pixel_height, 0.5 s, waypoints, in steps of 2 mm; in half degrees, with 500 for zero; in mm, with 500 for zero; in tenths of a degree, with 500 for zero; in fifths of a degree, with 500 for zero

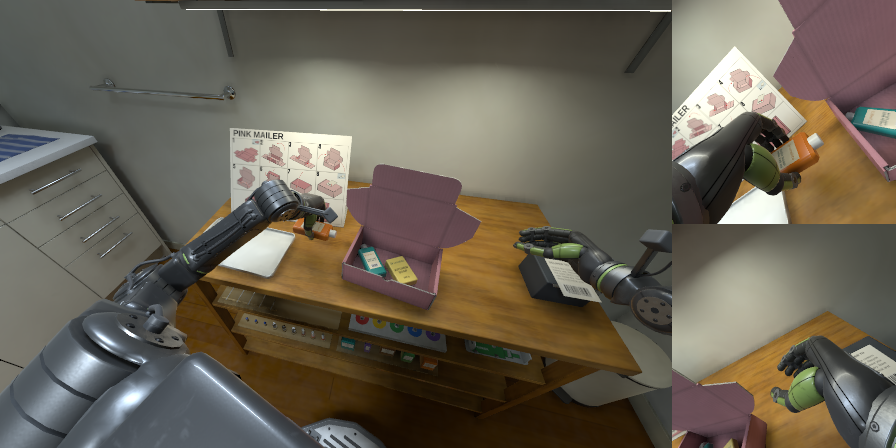R 424 389 365, -65 43 62, 69 0 72, 26, tips 15 26 125, 21 67 125, 4 67 125, -13 68 122, -28 70 109. L -56 453 480, 4 99 14, -34 14 -93, 47, tips 15 -13 125, 21 -74 126, 4 -75 126, -12 -74 121, -28 -70 109. Base. Head 30 43. Camera 1372, 0 68 73, 100 0 0

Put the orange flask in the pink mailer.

R524240492500500500499t500500499i500500500m500500500r500500500l500500500 L388244456500508500485t500484498i500508499m500505499r499502500l500500500 B500500500 E499500
